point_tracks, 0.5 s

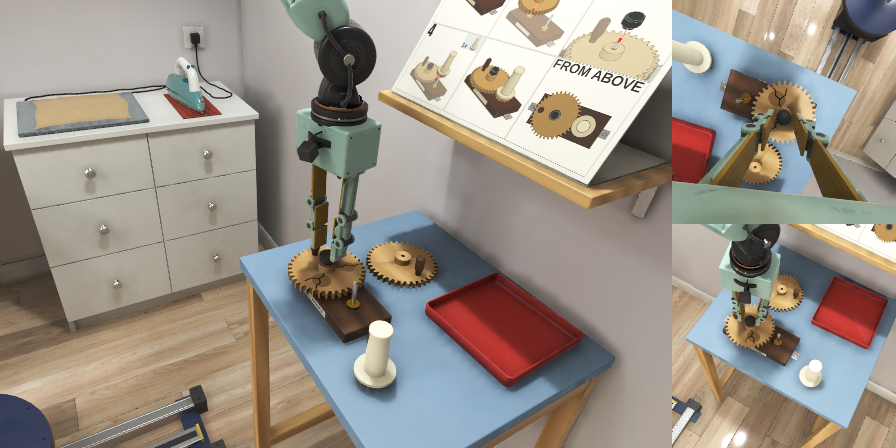R -13 32 866, -7 84 53, -70 -42 58, 40. Camera 594, 6 -84 -53
0: (332.5, 182.6, 0.802)
1: (339.4, 247.5, 0.849)
2: (316.9, 233.0, 0.884)

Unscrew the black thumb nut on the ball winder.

0: (331.3, 190.2, 0.810)
1: (338.9, 254.0, 0.857)
2: (316.4, 239.6, 0.891)
